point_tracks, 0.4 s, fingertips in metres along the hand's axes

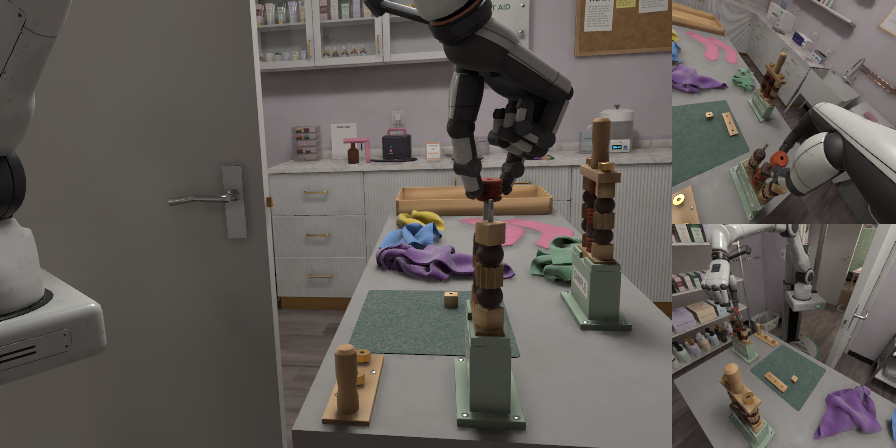R 191 -54 700, -1 95 32, 90 -13 41, 13, tips 21 42 176, 22 89 178, 9 64 89, -14 60 80, -31 60 72. Base. Camera 1187, -5 -98 -20
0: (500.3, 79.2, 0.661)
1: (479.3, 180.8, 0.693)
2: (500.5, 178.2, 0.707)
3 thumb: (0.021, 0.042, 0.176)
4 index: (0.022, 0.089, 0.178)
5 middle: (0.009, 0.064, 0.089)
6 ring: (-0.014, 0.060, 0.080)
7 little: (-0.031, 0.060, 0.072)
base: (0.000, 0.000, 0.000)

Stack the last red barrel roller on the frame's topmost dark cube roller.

0: (499.2, 91.7, 0.664)
1: (482.5, 191.7, 0.699)
2: (495.4, 190.1, 0.707)
3 thumb: (0.022, 0.057, 0.172)
4 index: (0.023, 0.075, 0.174)
5 middle: (0.009, 0.064, 0.090)
6 ring: (-0.014, 0.061, 0.080)
